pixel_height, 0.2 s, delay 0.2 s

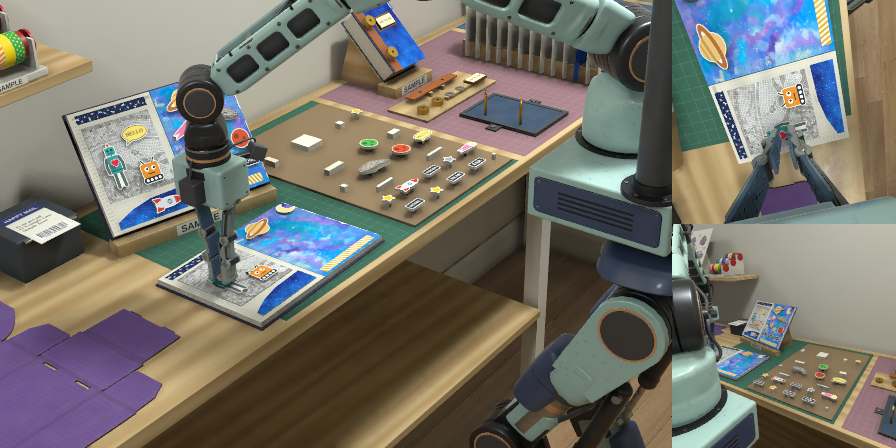R -209 871 1432, 1 100 0, 80 -1 -60, 13. Base. Camera 917, -2 49 87, 100 4 0

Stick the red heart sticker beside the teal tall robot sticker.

R221269040500500500515 B500500500
